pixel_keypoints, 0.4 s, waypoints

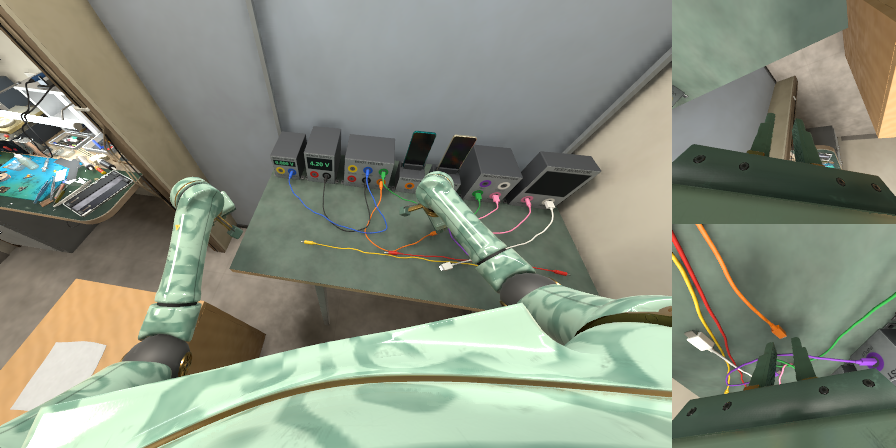R 328 7 725, 40 44 81, -19 -82 54, 22. L -343 -15 643, -32 16 93, -75 56 -35, 26. Base. Head -11 57. Camera 654, 0 -55 -84

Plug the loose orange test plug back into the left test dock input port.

R596492528600520534592505531 L372477500 B500500500
